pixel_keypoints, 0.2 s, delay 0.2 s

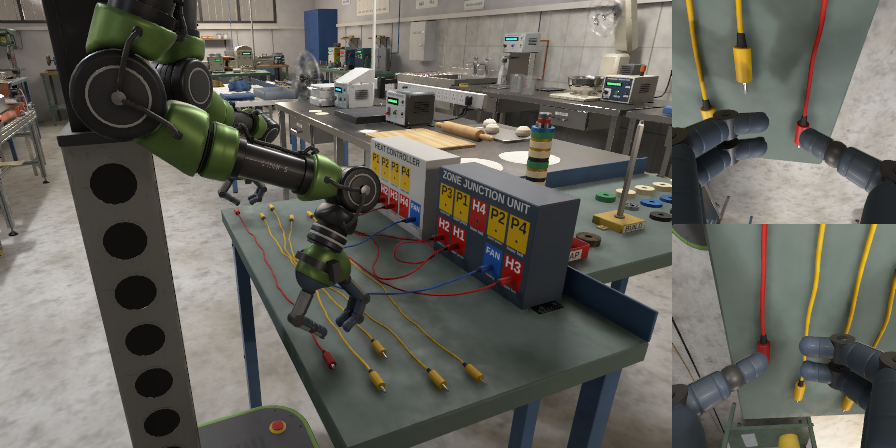R -3 176 742, 15 96 25, 85 -26 45, 24, tips 0 -21 130, 12 20 130, -12 20 131. L -267 -59 1334, 0 84 54, -93 20 -31, 24, tips 0 21 130, 12 -20 131, -12 -20 131. Base. Camera 1280, -1 -93 -37

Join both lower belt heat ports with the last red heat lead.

R479570496476680496501669490t500500500i500501500m500500500 L397419504393477503411471505t500500500i500500500m500500500 B500500500
